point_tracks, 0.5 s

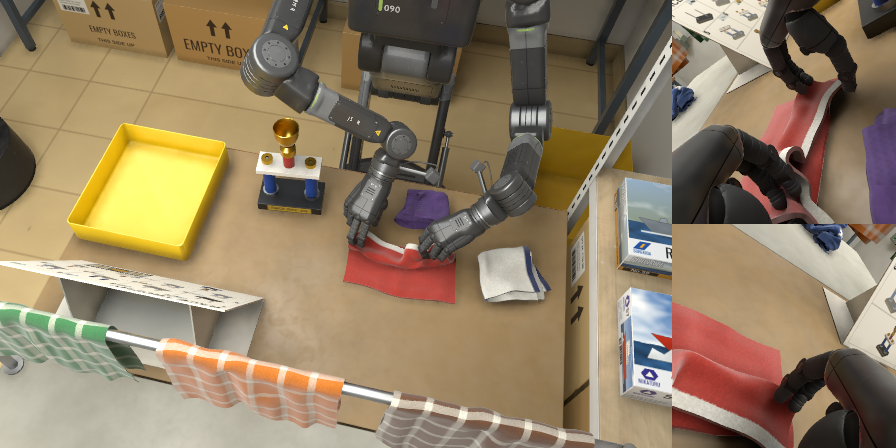R 69 17 1340, -7 61 79, -56 63 -53, 53, tips 15 13 124, 24 81 125, 6 81 125, -10 40 66, -21 39 60. L 214 58 1323, -22 58 78, 92 -15 37, 15, tips 15 -30 124, 24 -61 125, 6 -59 125, -10 -40 66, -22 -39 59. Base. Camera 1173, 1 -54 -84
0: (372.1, 196.2, 1.246)
1: (374.5, 220.4, 1.360)
2: (357.1, 241.1, 1.321)
3: (0.015, 0.013, 0.124)
4: (0.024, 0.081, 0.125)
5: (0.006, 0.081, 0.125)
6: (-0.010, 0.040, 0.066)
7: (-0.021, 0.039, 0.060)
10: (451.4, 217.2, 1.229)
11: (438.1, 247.9, 1.330)
12: (424.7, 250.5, 1.317)
13: (0.015, -0.030, 0.124)
14: (0.024, -0.061, 0.125)
15: (0.006, -0.059, 0.125)
16: (-0.010, -0.040, 0.066)
17: (-0.022, -0.039, 0.059)
base: (0.000, 0.000, 0.000)

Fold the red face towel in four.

0: (372.1, 196.2, 1.246)
1: (374.5, 220.4, 1.360)
2: (357.1, 241.2, 1.321)
4: (0.023, 0.081, 0.125)
5: (0.006, 0.080, 0.125)
10: (450.8, 217.2, 1.233)
11: (432.5, 249.2, 1.328)
12: (424.9, 250.4, 1.320)
13: (0.015, -0.039, 0.124)
14: (0.023, -0.053, 0.125)
15: (0.006, -0.048, 0.125)
17: (-0.021, -0.040, 0.059)
